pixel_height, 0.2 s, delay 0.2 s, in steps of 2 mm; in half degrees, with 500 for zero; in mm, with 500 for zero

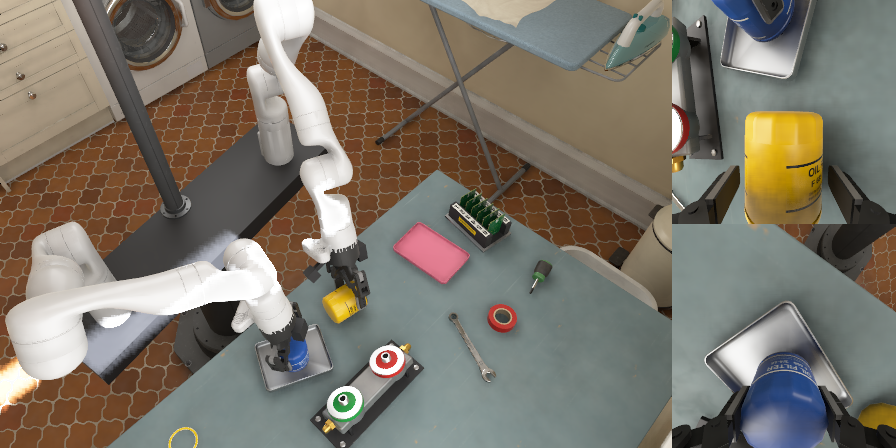R -138 1089 496, 13 99 -3, 25 0 97, 67. L -9 1099 631, 14 90 -40, -53 41 74, 85. Camera 1960, -3 80 60, 100 4 0

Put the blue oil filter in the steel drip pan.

R290349434501500500518 L349294431500500500462
